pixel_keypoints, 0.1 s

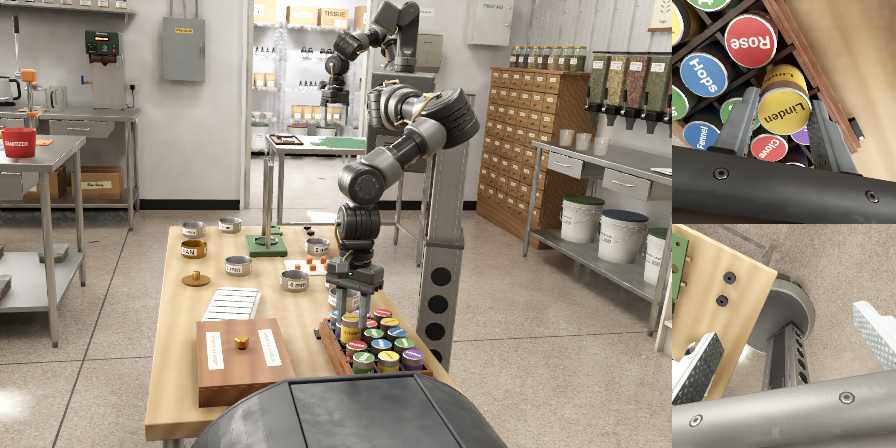R -7 -377 2291, -6 96 26, 62 -17 77, 110. L 33 197 1278, -6 96 26, -84 -19 50, 40. Base. Camera 625, 6 -96 -26

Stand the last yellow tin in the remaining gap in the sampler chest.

R499299500 L517575505504651504525661507 B500500500
